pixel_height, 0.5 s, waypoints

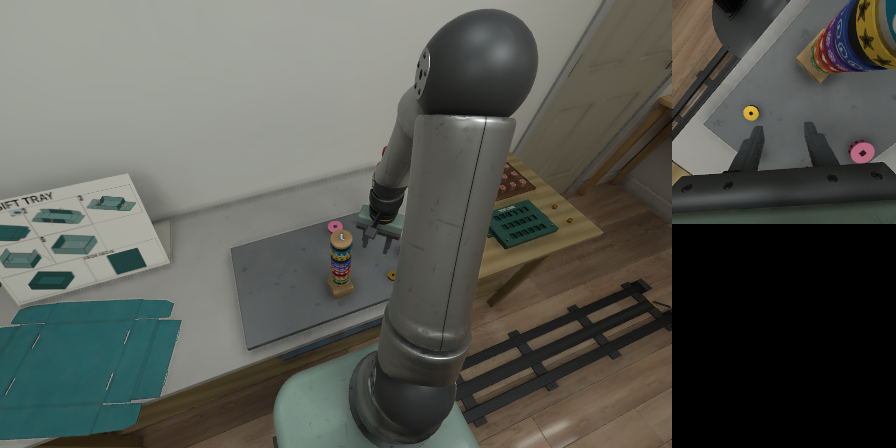R 108 657 436, -3 100 -8, -94 0 35, 47. Base. Head -19 52. Camera 818, 0 79 61, 100 0 0

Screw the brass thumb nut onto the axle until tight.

R394268070509513496500 B500500500 E499500
